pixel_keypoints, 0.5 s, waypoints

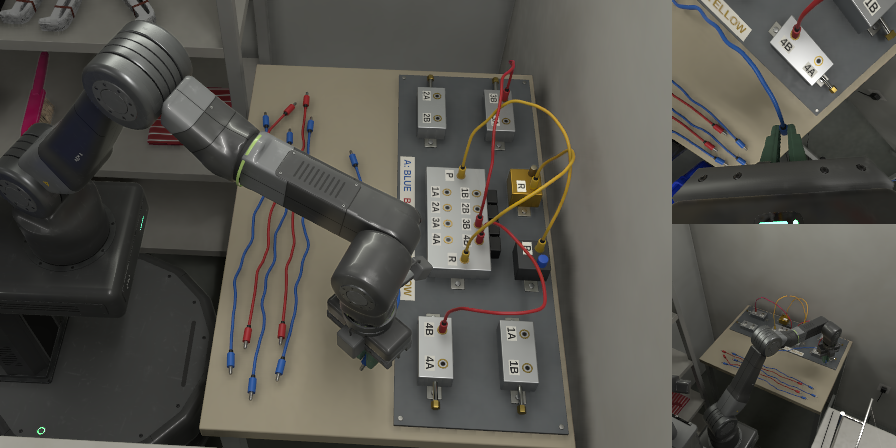R 45 183 1139, 2 56 83, 71 58 -40, 10. Base. Camera 1948, 0 -57 -82

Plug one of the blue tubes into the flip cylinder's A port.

R534648496562673496568691498 B500500500
